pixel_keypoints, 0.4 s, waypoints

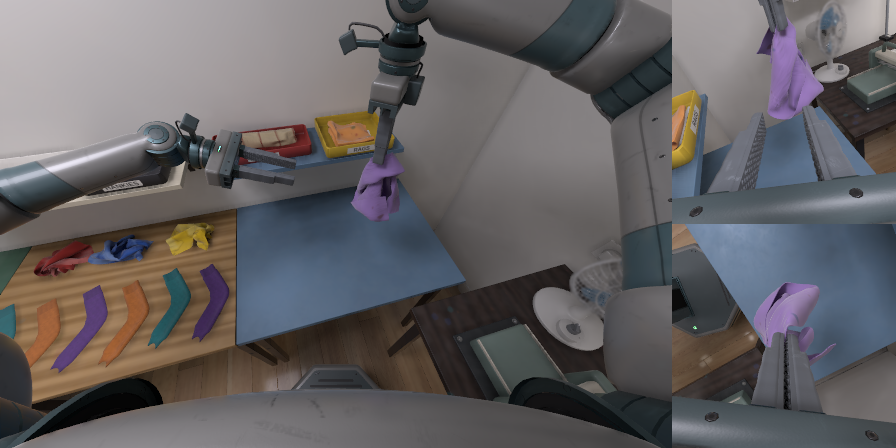R 96 -148 492, -2 61 79, 40 -72 57, 2. L -110 -125 537, 95 15 28, 2 86 -50, 41. Base. Head 0 52. Camera 807, 0 -62 -79

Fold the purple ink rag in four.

R553314490543404494543398488 L408407538459430510460398495 B500500500 E500500
